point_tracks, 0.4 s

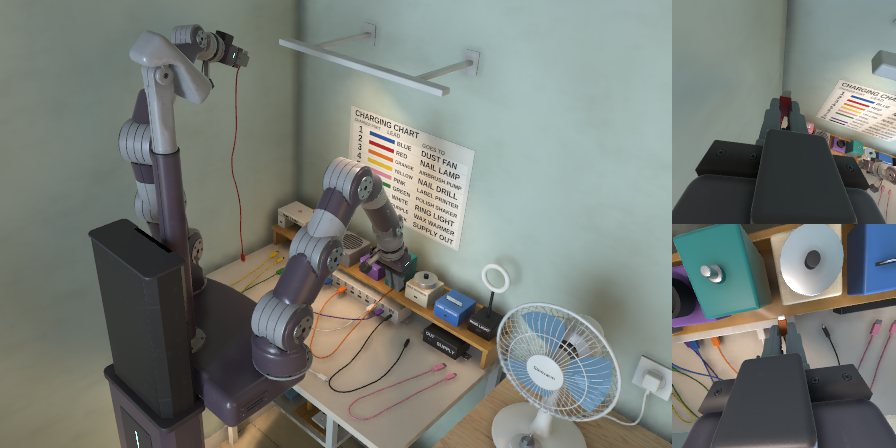R 165 163 1743, 16 73 67, 72 38 -58, 11. L -245 -421 1630, 38 -4 93, 87 36 -34, 15. Base. Camera 1154, 4 -86 -51
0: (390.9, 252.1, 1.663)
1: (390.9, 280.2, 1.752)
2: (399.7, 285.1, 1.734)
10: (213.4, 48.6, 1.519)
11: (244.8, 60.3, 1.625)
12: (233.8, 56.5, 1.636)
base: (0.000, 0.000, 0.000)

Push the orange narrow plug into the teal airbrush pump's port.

0: (381.9, 251.4, 1.689)
1: (383.9, 279.9, 1.775)
2: (389.4, 283.1, 1.763)
10: (213.3, 48.6, 1.519)
11: (242.5, 59.5, 1.627)
12: (236.1, 57.3, 1.634)
